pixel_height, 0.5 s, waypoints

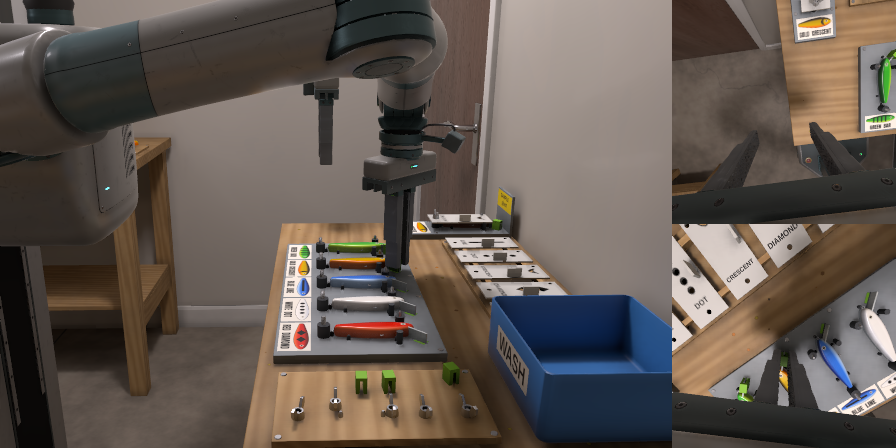R 99 323 901, -1 100 0, -67 0 -74, 11. L -21 216 1233, 0 100 0, 5 0 -100, 80. Base. Camera 350, 0 28 96, 100 0 0

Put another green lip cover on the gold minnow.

R396258026500500500515 L324154135 B500500500
